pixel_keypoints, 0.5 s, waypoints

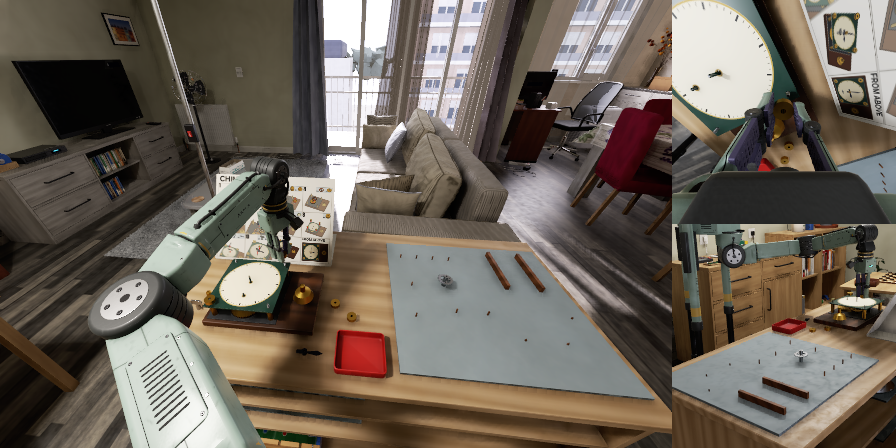R -158 80 730, 0 83 56, 56 -46 69, 24. Base. Camera 608, 0 -83 -56

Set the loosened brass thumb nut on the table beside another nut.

R472498495469548517481549473 B500500500
